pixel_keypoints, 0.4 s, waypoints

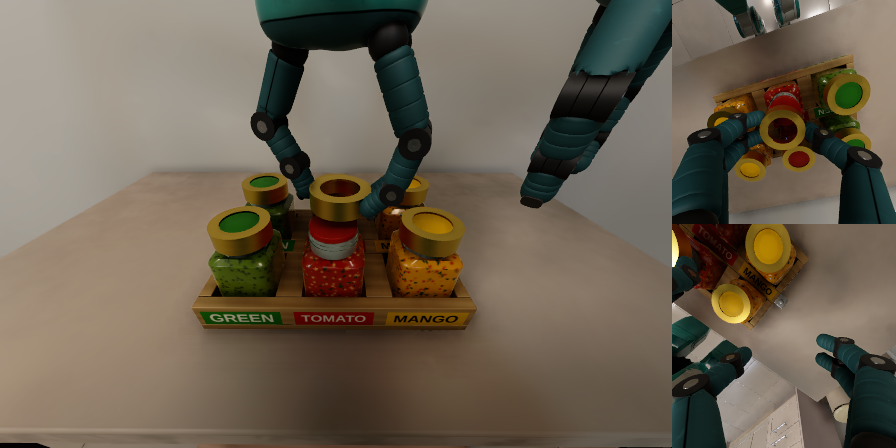R 161 -44 164, 1 82 57, 72 -40 57, 71, tips 0 -45 145, 12 43 147, -12 43 147. L 2 -29 177, 1 82 57, -94 -18 28, 39, tips 0 28 145, 12 -28 146, -12 -28 146. Base. Head 0 35. Camera 195, 0 -82 -57

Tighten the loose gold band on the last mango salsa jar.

R862085500703438491726389507t500499500i500501500m500501500 L488171513468477488521486530t500467486i500528490m500527490
